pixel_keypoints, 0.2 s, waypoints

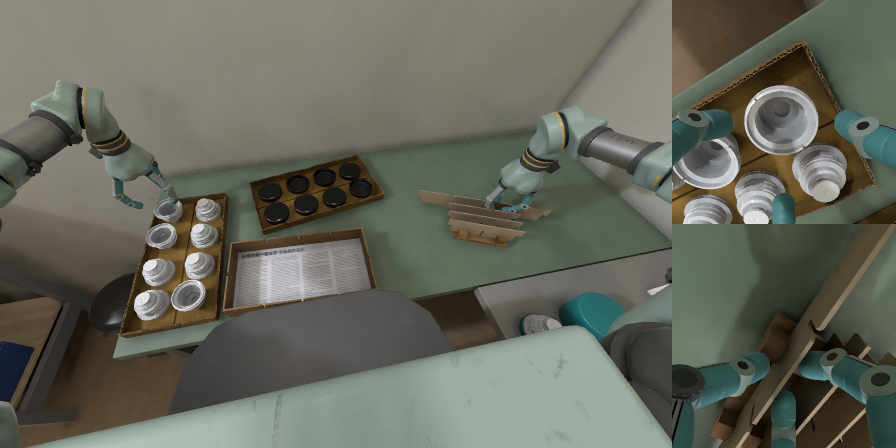R 459 -54 702, 0 58 81, -22 79 -57, 24, tips 0 -20 146, 18 10 146, -18 10 146. L -469 -77 653, 0 58 81, -19 -80 57, 78, tips 0 47 147, 41 -24 147, -41 -24 147. Base. Camera 591, 0 -58 -81

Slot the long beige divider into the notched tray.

R686422497t500500500i500500500m500500500 L291401500326435503318479496t500500500i500500500m500500500 B500500500
